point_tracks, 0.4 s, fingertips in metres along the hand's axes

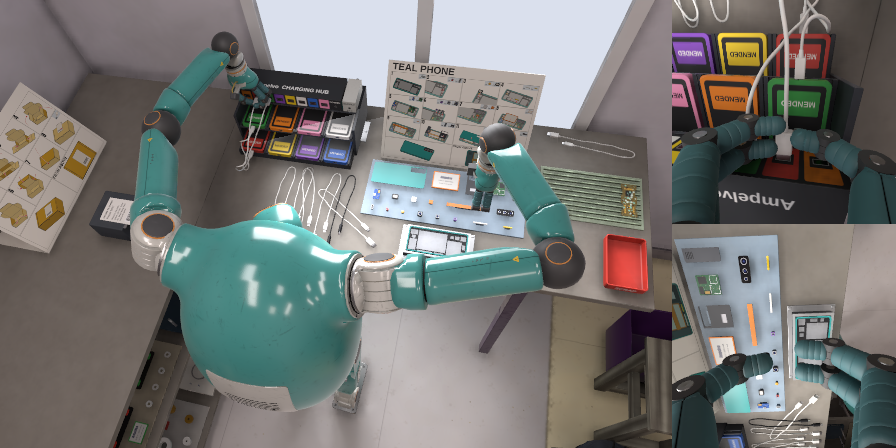R 361 -66 1308, 9 47 88, -21 87 -45, 18, tips 0 -18 129, 12 17 130, -12 17 131. L -243 -364 1591, 22 47 85, -94 -12 31, 7, tips 0 14 130, 12 -7 131, -12 -13 130. Base. Camera 1348, -9 -47 -88
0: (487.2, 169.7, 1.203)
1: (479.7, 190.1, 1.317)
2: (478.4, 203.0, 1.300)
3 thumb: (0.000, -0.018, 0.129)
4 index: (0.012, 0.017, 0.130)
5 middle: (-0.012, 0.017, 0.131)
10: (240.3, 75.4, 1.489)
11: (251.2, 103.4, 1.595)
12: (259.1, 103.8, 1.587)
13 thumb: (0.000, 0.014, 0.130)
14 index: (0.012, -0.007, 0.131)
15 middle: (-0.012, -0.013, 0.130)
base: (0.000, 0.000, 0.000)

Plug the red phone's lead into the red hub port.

0: (487.2, 169.0, 1.205)
1: (479.7, 189.4, 1.319)
2: (478.5, 202.4, 1.302)
3 thumb: (0.000, -0.019, 0.129)
10: (241.9, 72.5, 1.495)
11: (253.6, 99.8, 1.601)
12: (259.5, 100.2, 1.595)
13 thumb: (0.000, 0.000, 0.121)
14 index: (0.012, 0.004, 0.124)
15 middle: (-0.012, -0.002, 0.124)
